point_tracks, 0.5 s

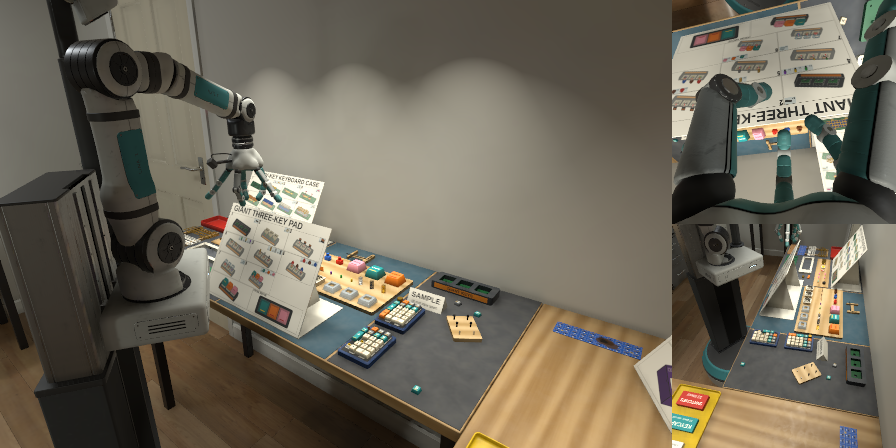R -260 -76 1200, 2 94 34, 23 -33 91, 52, tips 0 -34 147, 109 -35 133, 20 28 147, -20 28 147, -111 -36 131. Base. Camera 644, -2 -94 -34
0: (243.2, 156.8, 1.159)
1: (241.6, 200.6, 1.167)
2: (252.2, 194.0, 1.233)
3: (0.000, -0.034, 0.147)
4: (0.109, -0.035, 0.133)
5: (0.020, 0.028, 0.147)
6: (-0.020, 0.028, 0.147)
7: (-0.111, -0.036, 0.131)
base: (0.000, 0.000, 0.000)

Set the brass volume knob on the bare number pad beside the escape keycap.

0: (242.7, 156.6, 1.159)
1: (241.3, 200.6, 1.166)
2: (251.9, 193.7, 1.233)
3: (0.000, -0.035, 0.147)
4: (0.113, -0.036, 0.129)
5: (0.020, 0.028, 0.146)
7: (-0.114, -0.037, 0.128)
base: (-0.087, 0.079, -0.002)
